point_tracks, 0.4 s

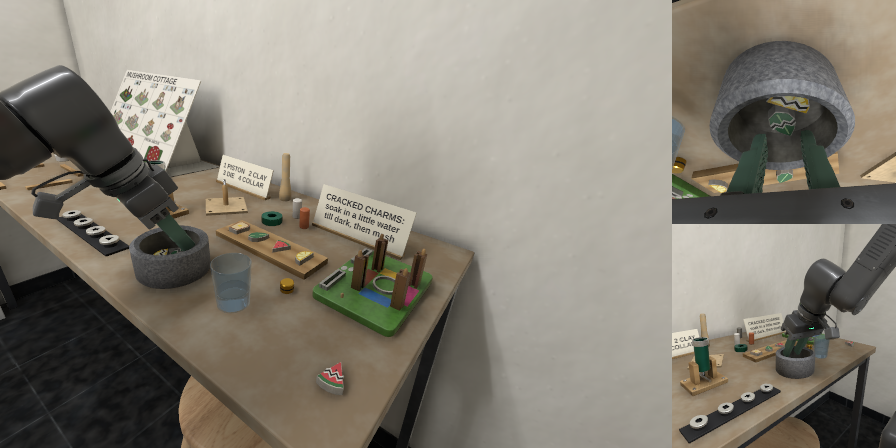R -253 23 509, 25 68 70, -71 -36 60, 30. Base. Camera 1114, 9 -90 -43
0: (126.8, 180.1, 0.425)
1: (185.6, 243.3, 0.494)
2: (172.9, 231.2, 0.524)
base: (0.000, 0.000, 0.000)

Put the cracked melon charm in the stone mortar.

0: (125.4, 150.1, 0.399)
1: (194.7, 221.9, 0.460)
2: (168.4, 212.5, 0.498)
